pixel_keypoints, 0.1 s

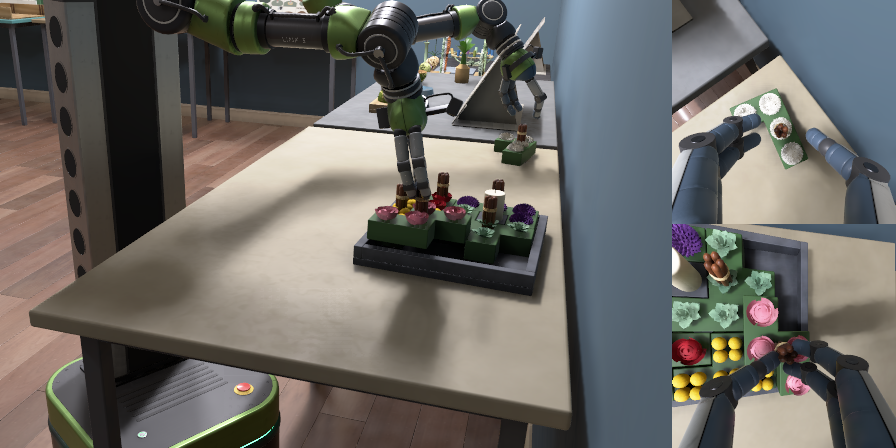R 128 -53 1043, 16 99 4, -25 8 -96, 6, tips 0 -12 143, 12 17 146, -12 5 143. L 452 -272 1621, 30 80 53, 52 32 -79, 49, tips 0 33 145, 12 -33 147, -12 -33 147. Base. Camera 435, 3 -93 -36

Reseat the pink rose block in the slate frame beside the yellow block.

R570336502583451499580452505t500522489i500471486m500487493 L679260500697333502678325498t500500500i500500500m500500500 B500500500
